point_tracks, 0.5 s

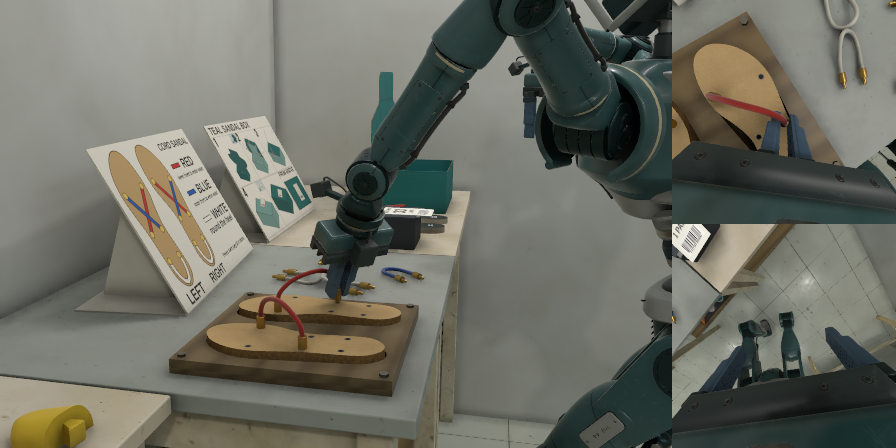R 448 -203 1457, 0 98 21, 68 -16 72, 110. L 3 99 1041, -23 81 55, 85 -11 51, 11. Base. Camera 375, 0 -98 -21
0: (545.1, 73.0, 1.431)
1: (527.3, 131.5, 1.410)
2: (554.7, 128.0, 1.503)
10: (355.4, 224.4, 0.975)
11: (345.0, 285.1, 1.049)
12: (328.1, 288.3, 1.033)
base: (0.000, 0.000, 0.000)

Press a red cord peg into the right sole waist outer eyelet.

0: (545.0, 72.9, 1.431)
1: (527.3, 131.4, 1.410)
2: (554.7, 127.9, 1.504)
10: (354.7, 233.1, 0.979)
11: (342.6, 294.2, 1.049)
12: (331.7, 296.5, 1.038)
